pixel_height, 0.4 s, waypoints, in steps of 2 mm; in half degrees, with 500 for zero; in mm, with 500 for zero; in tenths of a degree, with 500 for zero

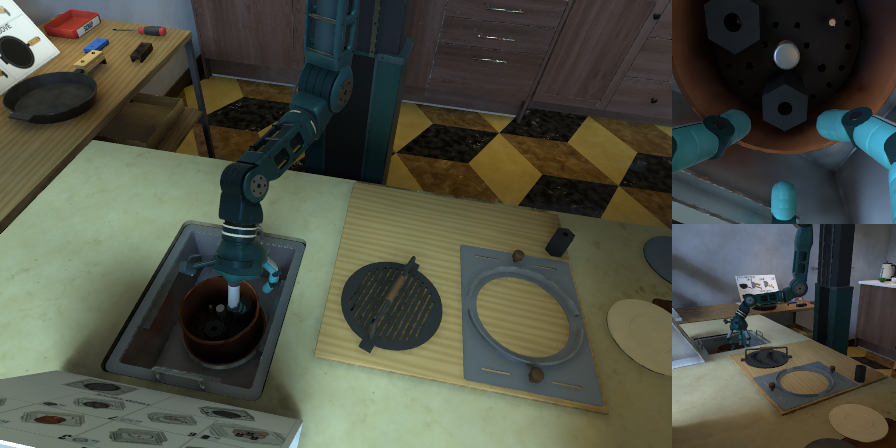R -144 718 468, 0 100 0, 16 0 99, 55, tips 0 -34 153, 29 17 153, -35 20 153. Base. Camera 1465, 4 73 68, 100 -5 0

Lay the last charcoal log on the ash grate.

R266272403500487500499t500498500i503501500m504498500 B500500500
